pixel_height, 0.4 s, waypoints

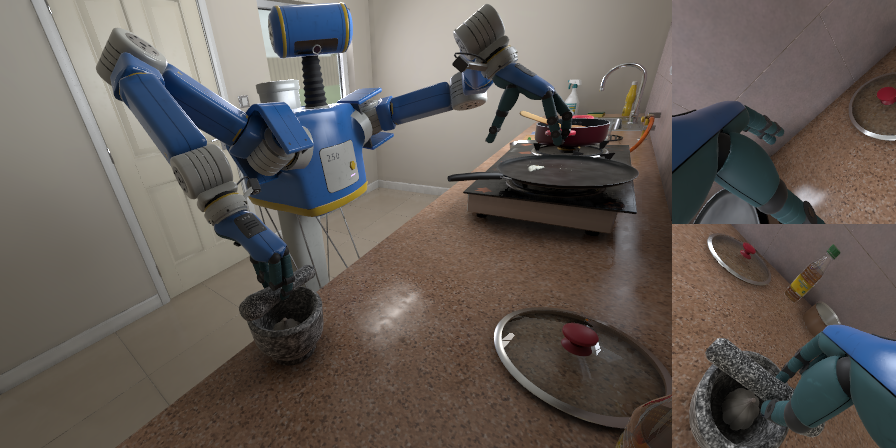R -133 294 410, 0 100 0, 76 0 -65, 12, tips 16 28 124, 17 65 125, 6 44 63. L 355 133 613, 0 100 0, -77 0 64, 96, tips 15 12 123, 21 -106 124, 4 -106 125. Camera 429, -5 41 91, 99 11 0

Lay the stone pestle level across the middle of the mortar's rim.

R277299115500500500488t503527490i503474489m500500500
